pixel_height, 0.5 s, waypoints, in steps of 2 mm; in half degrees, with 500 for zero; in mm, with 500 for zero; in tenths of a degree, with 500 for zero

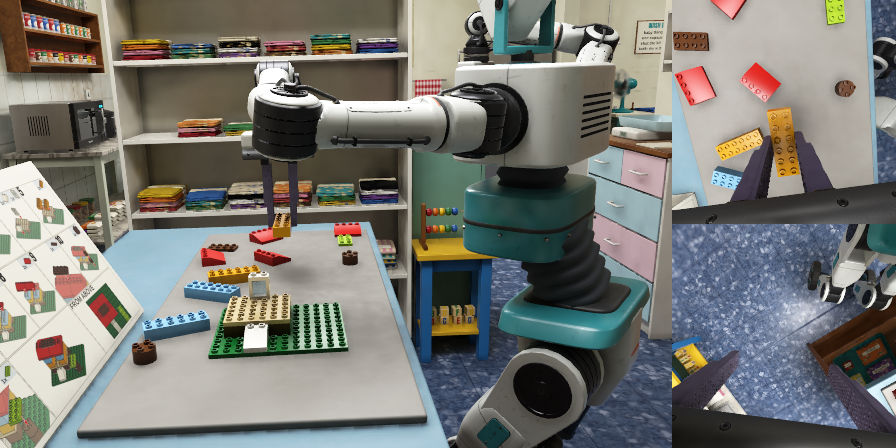R 368 141 1573, 0 100 0, -62 0 -78, 128. L -108 260 1061, 0 100 1, 100 0 3, 31. Base. Camera 1222, -1 25 97, 100 3 0

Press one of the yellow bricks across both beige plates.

R474125540500500500500 L242231495499497500469 B500500500
